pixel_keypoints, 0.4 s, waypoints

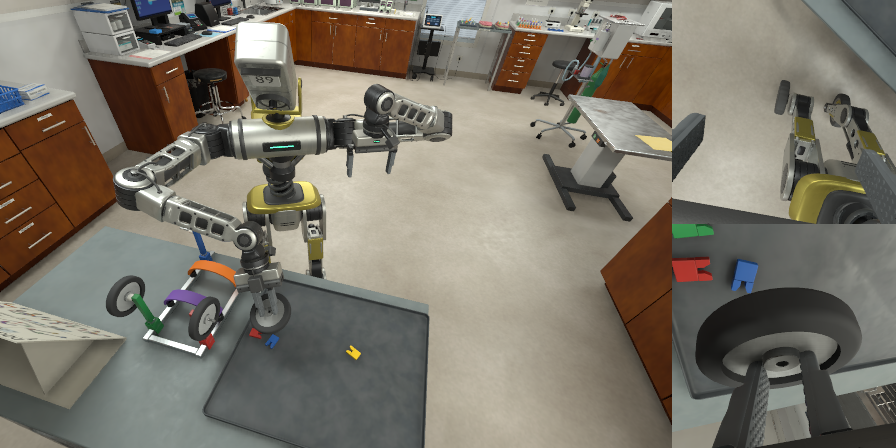R -177 225 810, 17 94 28, 99 -16 -5, 24. L 98 -158 915, -5 74 67, -97 11 -20, 110. Base. Camera 883, 5 -74 -67

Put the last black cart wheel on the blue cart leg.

R381535511396589542401589535 L537363500511422500553417500
